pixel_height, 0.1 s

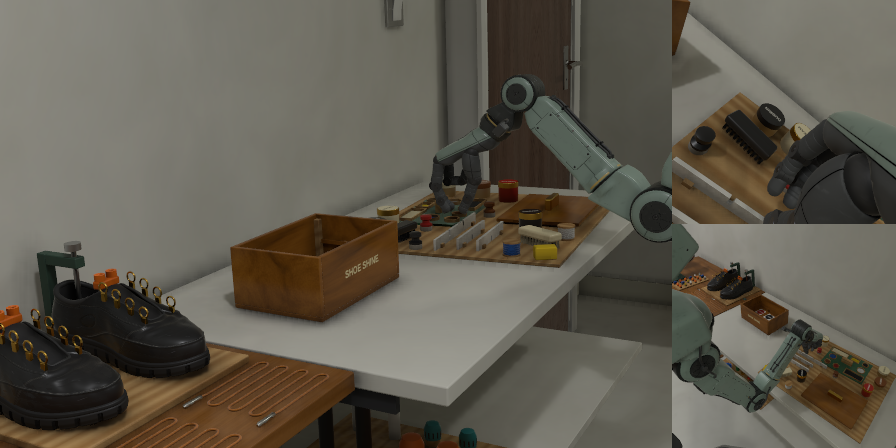R 222 407 1761, -5 100 2, -89 -5 46, 14, tips 20 40 149, 31 73 150, 8 72 150, -13 49 80. Base. Camera 481, -1 24 97, 100 5 0

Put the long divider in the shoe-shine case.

R454207066500500500499t500501499i500500500m500499500r500500500
